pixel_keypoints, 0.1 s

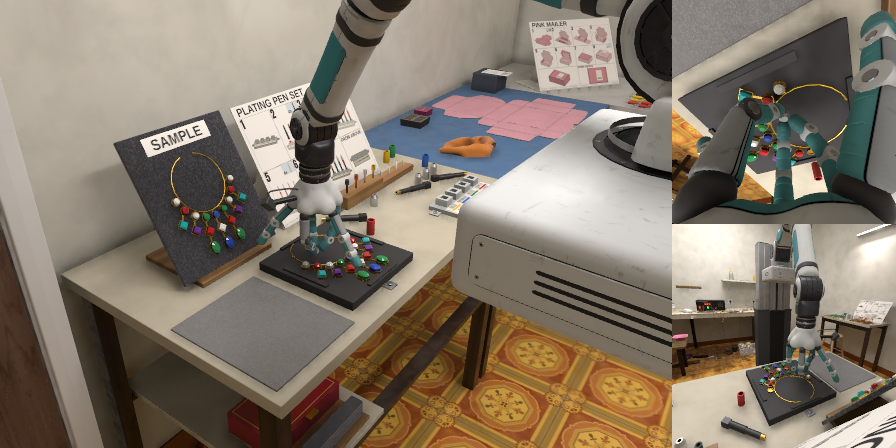R -41 44 1126, -1 88 47, 40 -43 81, 11, tips 0 -13 146, 104 -33 137, 8 11 147, -8 11 147, -103 -33 138. Base. Camera 1371, 0 -88 -47

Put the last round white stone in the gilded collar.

R492438535491520537494513529t500503499i500500500m499497499r501499500l496499496 B500500500
